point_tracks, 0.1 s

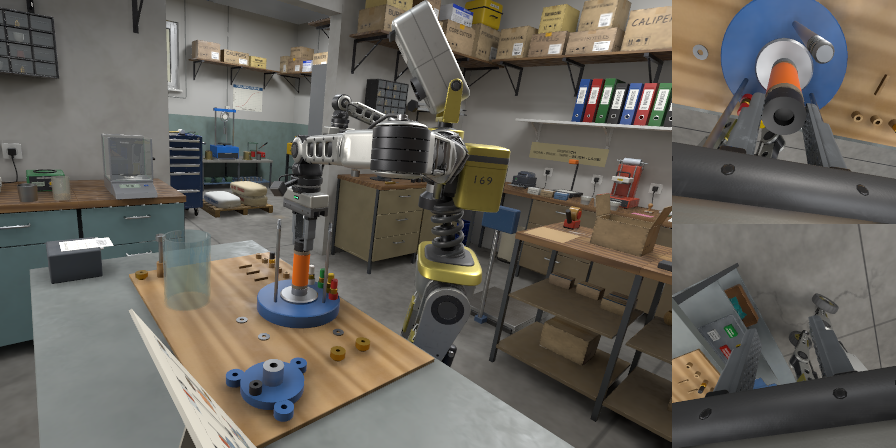R 3 -247 1479, -9 96 26, 88 -5 48, 47. L -76 44 882, -8 96 26, -62 -26 74, 36. Base. Camera 1301, 9 -96 -26
0: (338.6, 126.6, 1.447)
1: (328.1, 158.4, 1.463)
2: (343.3, 159.0, 1.494)
10: (305.1, 190.5, 0.850)
11: (295.1, 238.5, 0.903)
12: (308.6, 245.7, 0.861)
base: (0.000, 0.000, 0.000)

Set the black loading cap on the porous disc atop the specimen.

0: (338.6, 126.6, 1.448)
1: (328.1, 158.4, 1.463)
2: (343.3, 159.0, 1.495)
10: (305.0, 190.9, 0.851)
11: (293.9, 238.2, 0.907)
12: (309.9, 246.9, 0.857)
